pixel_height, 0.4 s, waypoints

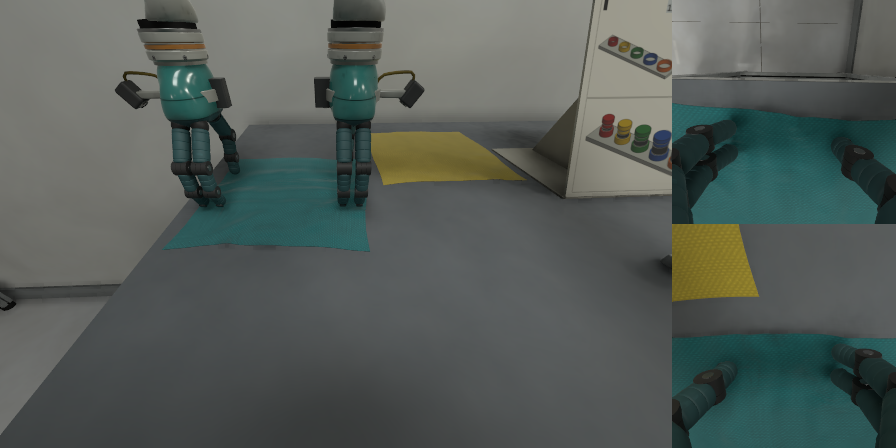R 20 173 314, 0 100 0, 2 0 -100, 79, tips 0 -49 145, 12 48 147, -12 48 147. L -175 173 313, 0 100 -2, -1 2 100, 80, tips 0 49 146, 12 -48 147, -12 -47 147. Base. Head 0 40. Camera 196, 0 64 77, 100 0 0

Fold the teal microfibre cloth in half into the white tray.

R347182017500500500501t500500500i500500500m500501500 L223181017500500500501t500500500i500500500m500500500 B500500500
